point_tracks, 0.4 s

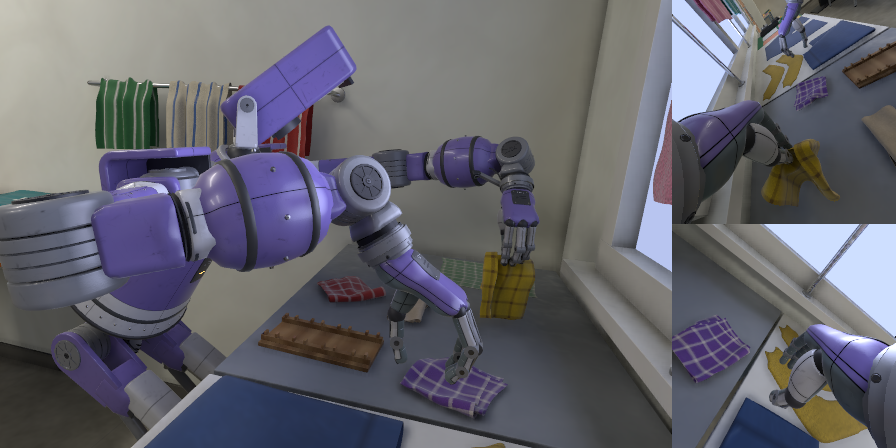R 110 163 526, -7 98 21, 96 12 -26, 45, tips 15 17 124, 21 77 126, 4 77 125, -13 77 122. L 343 67 868, -6 98 21, 14 -20 97, 0, tips 14 -39 126, 20 -54 126, 3 -52 127, -13 -47 122. Base. Camera 1157, 6 -98 -21
0: (437.0, 262.5, 0.501)
1: (399.0, 351.6, 0.534)
2: (453.0, 362.4, 0.517)
3: (0.015, 0.017, 0.124)
4: (0.021, 0.077, 0.126)
5: (0.004, 0.077, 0.125)
6: (-0.013, 0.077, 0.122)
10: (514.6, 197.6, 0.843)
11: (504.5, 255.2, 0.878)
12: (506.9, 258.0, 0.858)
13: (0.014, -0.039, 0.126)
14: (0.020, -0.054, 0.126)
15: (0.003, -0.052, 0.127)
16: (-0.013, -0.047, 0.122)
base: (0.000, 0.000, 0.000)

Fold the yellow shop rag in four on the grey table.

0: (437.1, 262.6, 0.501)
1: (399.0, 351.7, 0.534)
2: (453.1, 362.5, 0.517)
4: (0.021, 0.077, 0.125)
10: (514.6, 197.6, 0.843)
11: (504.5, 255.3, 0.878)
12: (506.9, 258.0, 0.859)
13: (0.019, -0.073, 0.110)
14: (0.019, -0.034, 0.117)
15: (0.005, -0.041, 0.121)
